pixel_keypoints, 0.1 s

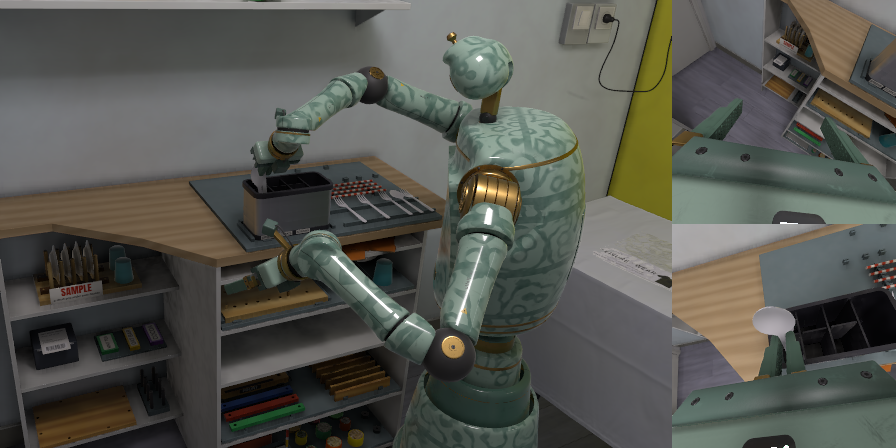R -175 -133 1665, -39 36 85, 88 -14 46, 8. L -171 110 1380, -68 26 69, 62 -30 73, 110. Base. Camera 782, 7 -91 -42

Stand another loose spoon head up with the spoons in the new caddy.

R442400511424435510432435508 L453560500 B500500500
